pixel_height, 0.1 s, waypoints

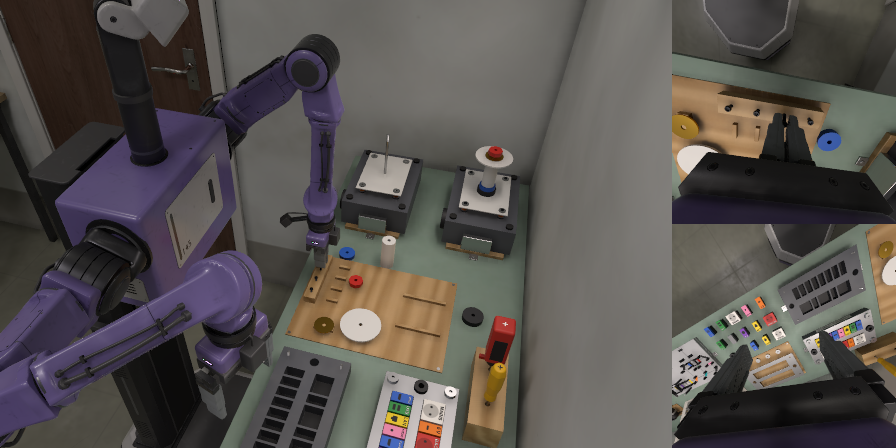R -133 719 459, 0 100 0, 55 0 83, 94. L -28 1038 1023, 0 100 0, 28 0 96, 8. Base. Camera 1092, 1 66 75, 100 -1 0

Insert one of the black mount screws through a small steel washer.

R240380373500499500500 L338215123501486500492 B500500500
